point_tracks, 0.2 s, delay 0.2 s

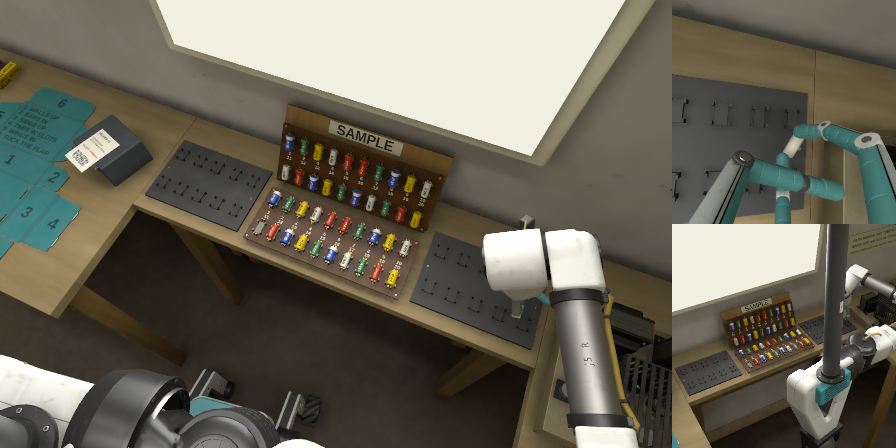R 360 117 857, 42 24 88, 65 60 -47, 49, tips 0 53 154, 18 8 200, -18 9 200. Base. Camera 873, -2 -47 -88
0: (519.8, 276.1, 0.752)
1: (508.6, 272.7, 0.873)
2: (539.3, 296.6, 0.841)
3: (0.000, 0.053, 0.154)
4: (0.018, 0.008, 0.200)
5: (-0.018, 0.009, 0.200)
base: (0.000, 0.000, 0.000)

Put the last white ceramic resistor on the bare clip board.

0: (502.7, 284.2, 0.750)
1: (496.4, 262.9, 0.866)
2: (506.3, 290.0, 0.860)
4: (0.002, 0.006, 0.195)
5: (-0.002, 0.007, 0.195)
